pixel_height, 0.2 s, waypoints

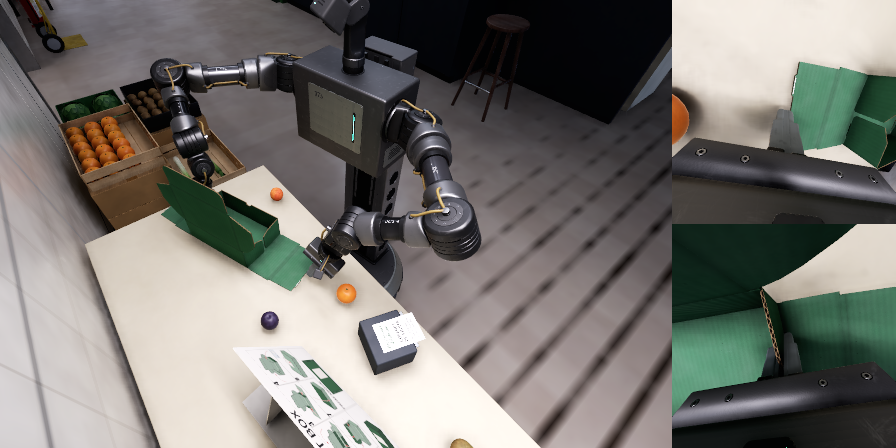R -458 902 797, -17 93 -32, -87 1 49, 2. L -70 888 582, -43 90 8, -73 -40 55, 0. Base. Camera 921, 0 75 66, 100 -1 0

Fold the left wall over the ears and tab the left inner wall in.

R201223009492501497498 L307272021504502505500 B500500500
